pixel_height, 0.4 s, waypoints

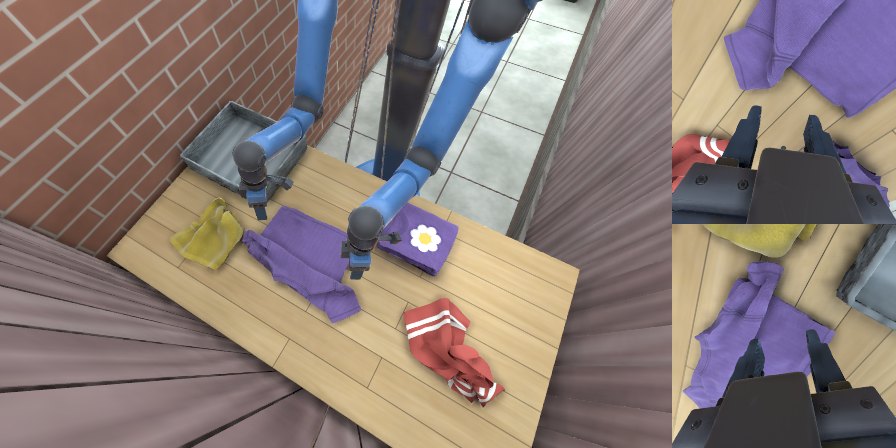R -251 839 437, -9 99 -13, -12 12 99, 50. L 28 838 253, -8 99 -13, -2 13 99, 50. Base. Camera 977, -3 91 41, 100 3 0

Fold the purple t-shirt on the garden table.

R268199159502468504500 L356248163502469505500
